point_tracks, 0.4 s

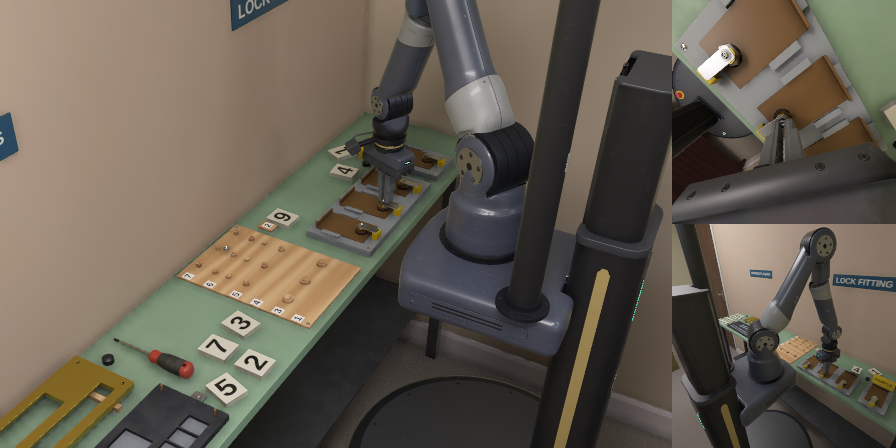R 108 -62 1800, -2 83 56, -65 -44 62, 6. Base. Camera 1008, 2 -82 -57
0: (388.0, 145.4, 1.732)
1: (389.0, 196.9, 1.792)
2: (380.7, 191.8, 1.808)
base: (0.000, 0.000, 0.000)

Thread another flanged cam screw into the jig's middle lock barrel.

0: (388.3, 146.5, 1.729)
1: (385.0, 198.0, 1.788)
2: (385.8, 193.1, 1.805)
